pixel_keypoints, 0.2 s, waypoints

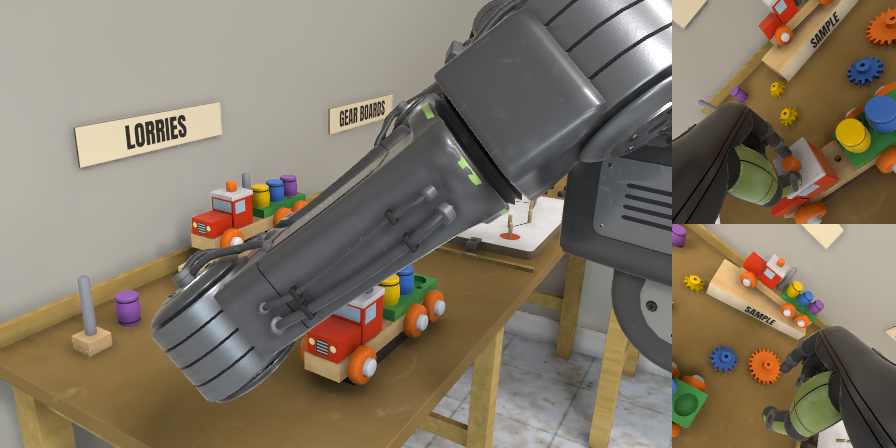R 128 -87 938, 0 95 33, -81 -19 55, 26, tips 15 18 124, 15 76 126, 6 43 74, -10 41 66, -21 39 60. L 25 67 776, -1 94 33, 77 22 -60, 8, tips 15 -30 124, 16 -62 126, 7 -45 63, -10 -43 56, -22 -42 51. Base. Camera 1244, 1 -94 -34

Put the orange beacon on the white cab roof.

R587290500598415500570409500t500500500i500500500m500500500l500500500 L521440500531585497508573503t500505500i500493500m500502503r500500503l500502502 B500500500
